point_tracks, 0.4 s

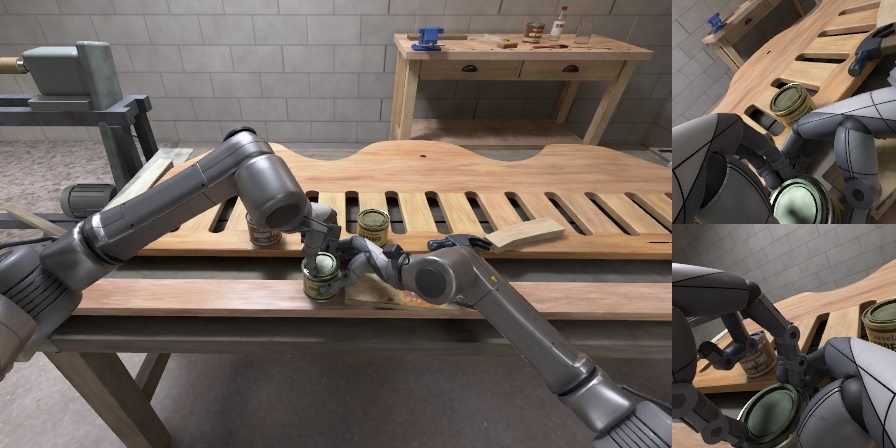R -26 93 678, -86 43 26, -7 -61 79, 64, tips 12 11 134, 25 91 135, 7 92 135, -11 89 131. L -27 64 658, 2 79 61, -35 58 -73, 49, tips 13 -18 134, 26 -83 136, 6 -83 135, -11 -43 71. Camera 576, 0 -80 -61
0: (376.7, 245.2, 0.646)
1: (322.3, 287.4, 0.644)
2: (320.7, 256.2, 0.711)
3: (0.012, 0.011, 0.134)
4: (0.025, 0.091, 0.135)
5: (0.007, 0.092, 0.135)
6: (-0.011, 0.089, 0.131)
10: (317.4, 204.4, 0.585)
11: (313.1, 269.1, 0.633)
12: (327.2, 245.3, 0.684)
13: (0.013, -0.018, 0.134)
14: (0.026, -0.083, 0.136)
15: (0.006, -0.083, 0.135)
16: (-0.011, -0.043, 0.071)

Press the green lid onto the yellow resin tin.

0: (376.9, 245.2, 0.646)
1: (322.3, 284.4, 0.650)
2: (321.0, 258.7, 0.705)
3: (0.012, 0.041, 0.129)
4: (0.024, 0.073, 0.133)
5: (0.007, 0.083, 0.134)
6: (-0.011, 0.086, 0.131)
10: (317.2, 199.8, 0.577)
11: (314.6, 262.8, 0.631)
12: (325.6, 244.3, 0.670)
13: (0.015, -0.026, 0.134)
14: (0.026, -0.073, 0.136)
15: (0.006, -0.075, 0.135)
